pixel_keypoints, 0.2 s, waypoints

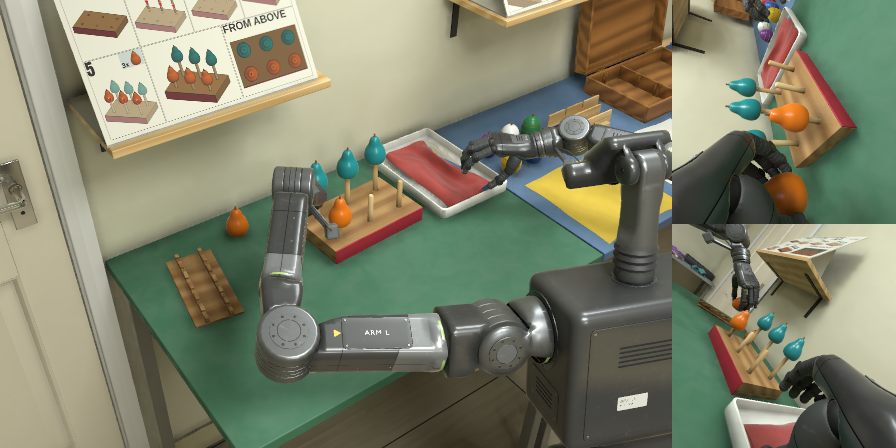R 323 -109 1722, -58 62 53, -82 -45 -36, 62, tips 15 8 124, 21 85 125, 4 85 125, -13 86 121, -27 88 109. L -82 -12 1550, -43 47 77, -62 47 -63, 41, tips 15 -17 124, 22 -72 125, 4 -74 125, -12 -68 122, -28 -90 109. Base. Camera 1083, 0 -78 -62

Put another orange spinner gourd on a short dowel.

R678373500656440501627413499t500499500i500500500m500500500l500500500 L495435494463488497477472491t501490498i500506499m500505499r500500500l500500500 B500500500
